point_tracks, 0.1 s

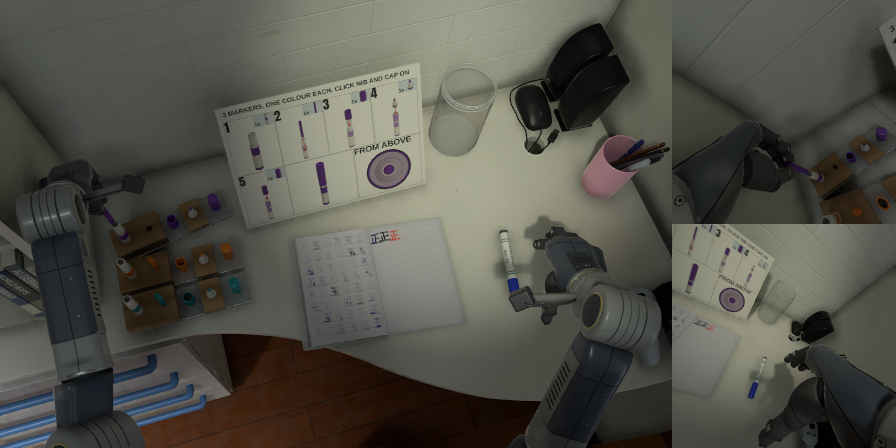R 317 85 973, -1 39 92, 7 -92 39, 96, tips 15 -12 123, 21 106 124, 4 106 125, -13 107 122, -28 104 102. L -386 -32 1036, -1 39 92, 37 86 -36, 1, tips 15 -38 125, 24 -56 126, 6 -52 125, -10 -41 62, -21 -40 56. Base. Camera 1132, 1 -39 -92
0: (571.2, 251.0, 0.863)
1: (546.0, 315.8, 0.951)
2: (541.3, 243.2, 0.996)
3: (0.015, -0.012, 0.123)
4: (0.021, 0.106, 0.124)
5: (0.004, 0.106, 0.125)
6: (-0.013, 0.107, 0.122)
7: (-0.028, 0.104, 0.102)
10: (68.9, 168.3, 0.925)
11: (98.1, 208.5, 1.032)
12: (95.0, 197.6, 1.039)
13: (0.015, -0.038, 0.125)
14: (0.024, -0.056, 0.126)
15: (0.006, -0.052, 0.125)
16: (-0.010, -0.041, 0.062)
17: (-0.021, -0.040, 0.056)
base: (0.000, 0.000, 0.000)

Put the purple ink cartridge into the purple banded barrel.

0: (571.0, 251.0, 0.863)
1: (545.9, 315.7, 0.951)
2: (541.1, 243.1, 0.996)
10: (68.5, 171.0, 0.928)
11: (98.9, 210.3, 1.035)
12: (96.0, 199.9, 1.043)
13: (0.016, -0.042, 0.124)
14: (0.024, -0.052, 0.124)
15: (0.006, -0.051, 0.125)
17: (-0.021, -0.040, 0.057)
